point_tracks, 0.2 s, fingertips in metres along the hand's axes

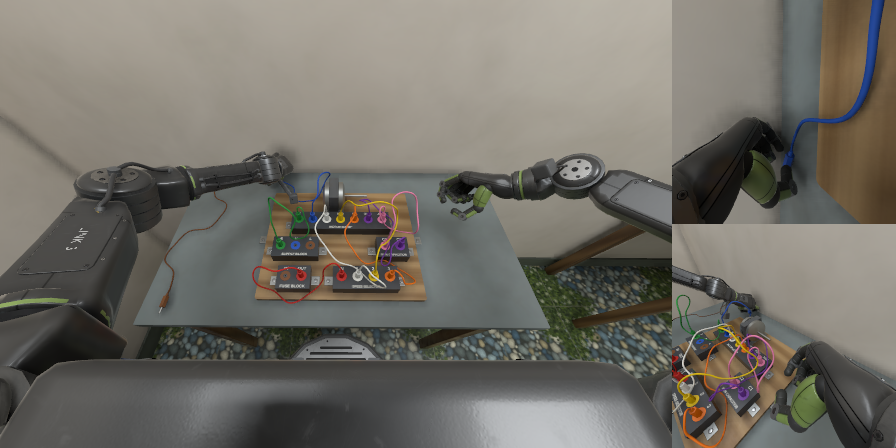R 263 -36 548, -54 65 53, -40 -76 51, 12, tips 17 28 106, 17 66 108, 6 44 74, -10 41 66, -21 39 60. L -213 -162 804, -53 17 83, -58 64 -50, 11, tips 17 -28 106, 17 -66 108, 7 -44 74, -10 -40 66, -21 -39 60. Base. Head 0 56. Camera 587, 0 -56 -83
0: (489.4, 169.4, 0.484)
1: (448.7, 212.9, 0.540)
2: (440.2, 203.5, 0.556)
3 thumb: (0.017, 0.028, 0.106)
4 index: (0.017, 0.066, 0.108)
5 middle: (0.006, 0.044, 0.074)
6 ring: (-0.010, 0.041, 0.066)
7 little: (-0.021, 0.039, 0.060)
10: (286.8, 164.1, 0.705)
11: (271.4, 179.6, 0.796)
12: (277.7, 174.8, 0.812)
13 thumb: (0.017, -0.028, 0.106)
14 index: (0.017, -0.066, 0.108)
15 middle: (0.007, -0.044, 0.074)
16 ring: (-0.010, -0.040, 0.066)
17 little: (-0.021, -0.039, 0.060)
base: (0.000, 0.000, 0.000)
head: (0.002, 0.979)

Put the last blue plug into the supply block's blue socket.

0: (489.5, 169.5, 0.484)
1: (448.8, 213.0, 0.540)
2: (440.2, 203.4, 0.556)
3 thumb: (0.017, 0.028, 0.107)
7 little: (-0.021, 0.039, 0.059)
10: (287.4, 165.4, 0.709)
11: (272.1, 180.6, 0.801)
12: (278.4, 175.8, 0.816)
13 thumb: (0.017, -0.028, 0.107)
14 index: (0.017, -0.067, 0.107)
15 middle: (0.007, -0.043, 0.074)
head: (0.002, 0.976)
